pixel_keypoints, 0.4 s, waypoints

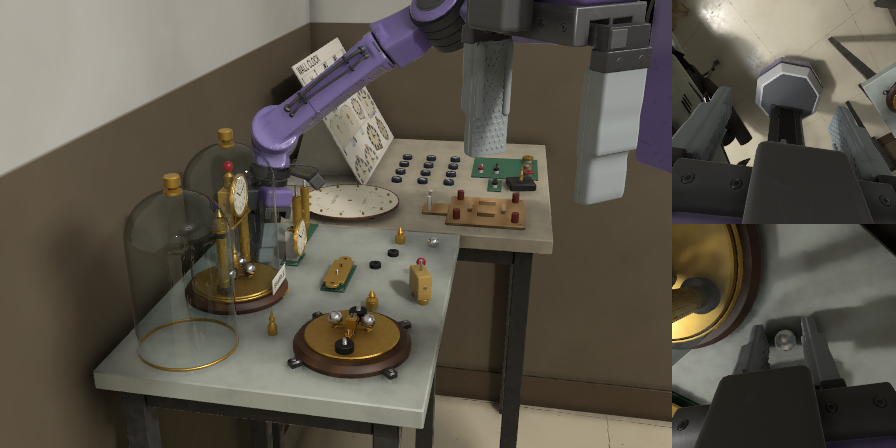R -133 47 1321, -15 95 27, -53 -31 79, 33. L 123 -42 464, 2 93 37, -44 -33 84, 94. Base. Camera 551, -2 -93 -37

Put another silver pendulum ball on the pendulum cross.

R433439500426542510421536490 L717112499 B500500500
